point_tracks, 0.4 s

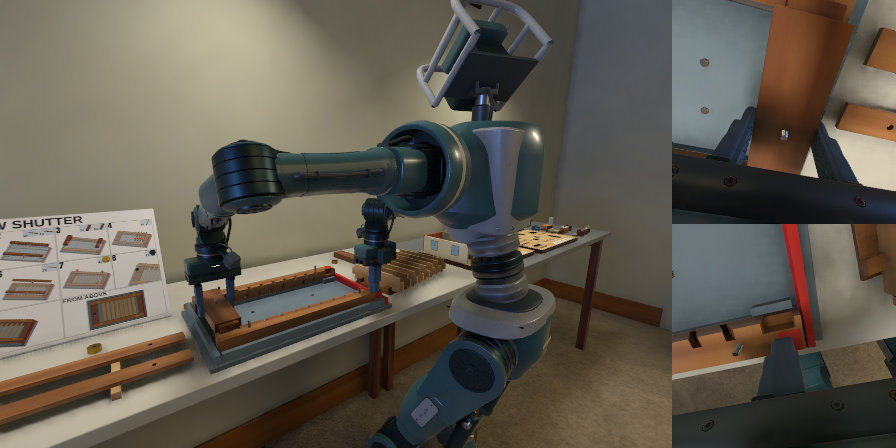R 104 169 840, 0 98 19, 81 -11 58, 0. L -276 191 718, -1 98 21, -81 11 -57, 54. Base. Camera 388, 0 -98 -19
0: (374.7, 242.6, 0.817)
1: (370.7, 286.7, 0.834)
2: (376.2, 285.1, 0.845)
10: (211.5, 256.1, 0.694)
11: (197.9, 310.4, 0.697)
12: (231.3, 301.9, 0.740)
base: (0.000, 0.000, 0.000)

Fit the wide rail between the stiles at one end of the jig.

0: (374.3, 248.8, 0.821)
1: (370.6, 292.6, 0.838)
2: (376.1, 290.8, 0.850)
10: (210.6, 260.5, 0.699)
11: (199.8, 314.3, 0.703)
12: (228.8, 306.6, 0.740)
